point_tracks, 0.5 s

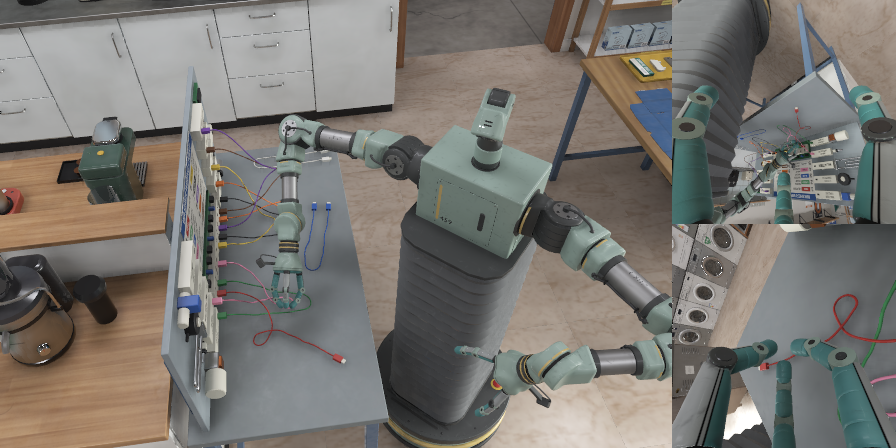R -146 234 1631, -3 99 -12, -2 12 99, 18, tips 0 -17 146, 15 8 146, -15 9 147. L 343 353 1288, -38 32 87, -21 88 -42, 142, tips 0 82 147, 71 -41 147, -71 -41 147. Base. Camera 1491, -4 -67 -74
0: (287.2, 261.6, 1.646)
1: (285.0, 302.6, 1.612)
2: (285.9, 302.3, 1.650)
3: (0.000, -0.017, 0.146)
4: (0.015, 0.008, 0.146)
5: (-0.015, 0.009, 0.147)
10: (516.9, 370.4, 1.184)
11: (479.2, 411.0, 1.254)
12: (486.2, 341.3, 1.322)
13: (0.000, 0.082, 0.147)
14: (0.071, -0.041, 0.147)
15: (-0.071, -0.041, 0.147)
base: (0.000, 0.000, 0.000)

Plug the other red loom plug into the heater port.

0: (288.7, 266.5, 1.638)
1: (292.5, 307.6, 1.606)
2: (292.2, 307.2, 1.644)
10: (517.1, 370.4, 1.184)
11: (479.2, 410.9, 1.254)
12: (486.3, 341.2, 1.322)
